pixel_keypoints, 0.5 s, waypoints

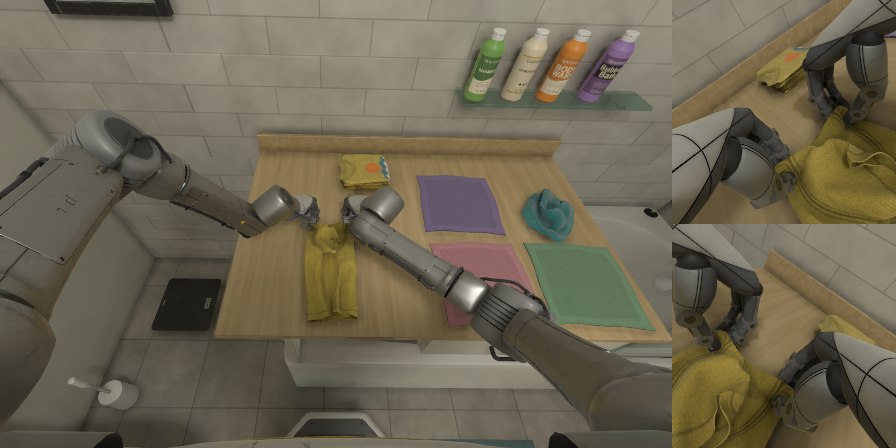R 39 5 923, -15 63 76, -26 -77 59, 4, tips 18 45 131, 24 64 134, 7 66 134, -11 65 132. L -75 6 920, 11 64 76, -26 76 -60, 6, tips 18 -44 131, 24 -64 134, 7 -67 135, -11 -65 132. Base. Head 0 52. Camera 1610, 2 -61 -79

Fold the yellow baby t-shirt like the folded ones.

R521462497513506500512500495t499505499i499495499m499496499r500497500 L467462498474506501475501495t500495499i500505499m500506499r500503500 B500500500
